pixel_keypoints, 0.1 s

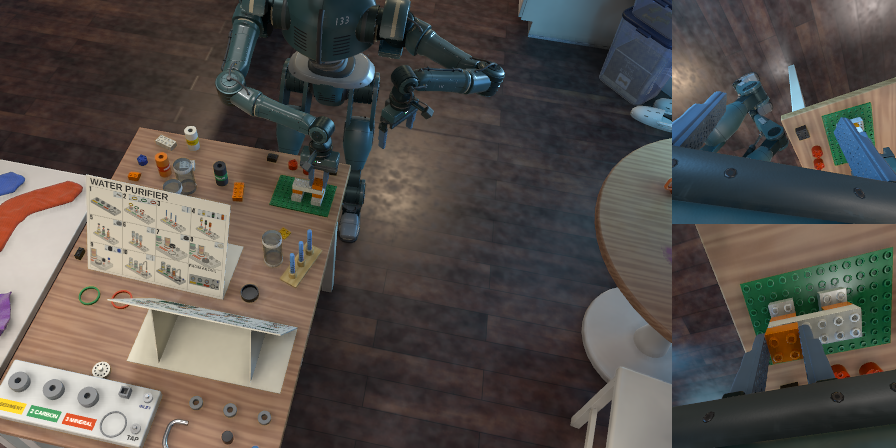R -55 -128 1914, -7 67 74, -97 -21 10, 31. L 178 -267 1836, -3 58 81, -72 55 -43, 110. Base. Camera 1567, 4 -58 -81

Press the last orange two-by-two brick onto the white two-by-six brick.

R483395503484440504479438502 L563320500 B500500500
